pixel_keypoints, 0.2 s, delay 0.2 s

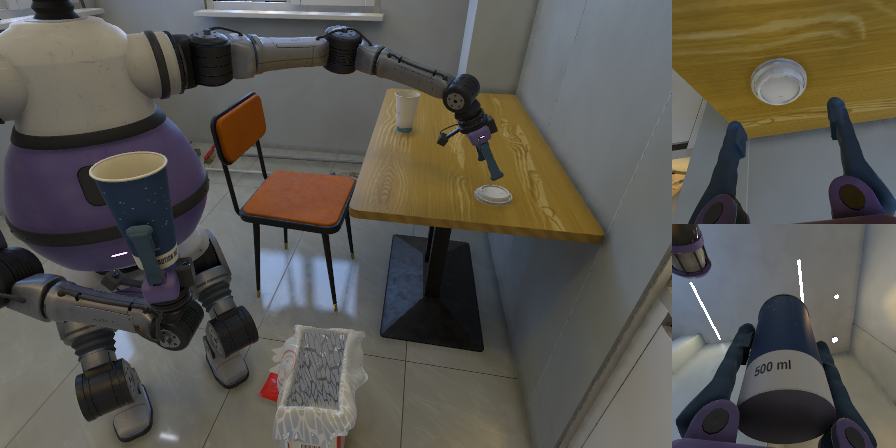R -268 -6 563, 0 -84 -55, 24 53 -81, 71. L 397 -153 1033, 50 73 47, 2 -55 83, 100. Camera 1261, 0 -83 -55

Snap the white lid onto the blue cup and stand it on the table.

R330587500315469497305517503 L640362507649407502661434512
